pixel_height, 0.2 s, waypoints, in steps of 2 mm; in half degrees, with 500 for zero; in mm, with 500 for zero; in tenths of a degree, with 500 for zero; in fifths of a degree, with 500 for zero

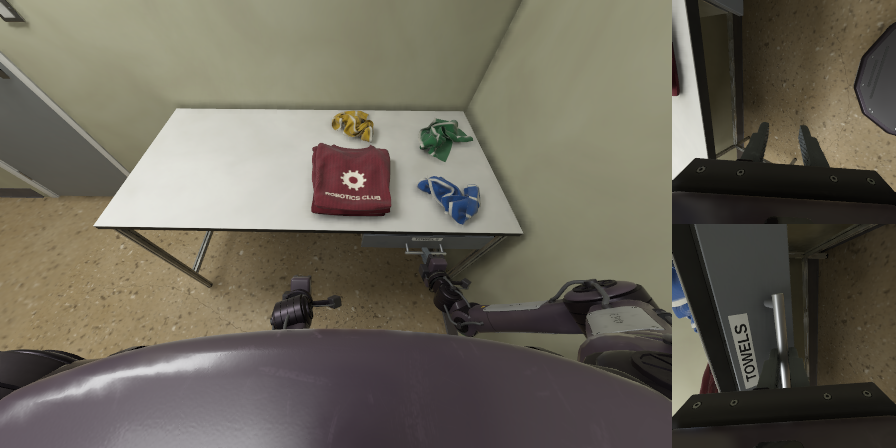R 329 763 357, 0 43 90, -1 90 -43, 12. L -90 666 192, 0 87 50, -1 50 -87, 39. Base. Head 0 57. Camera 1476, 0 84 54, 100 0 0

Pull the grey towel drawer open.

R425256357500500500488 L305289406500500500500 B500500500
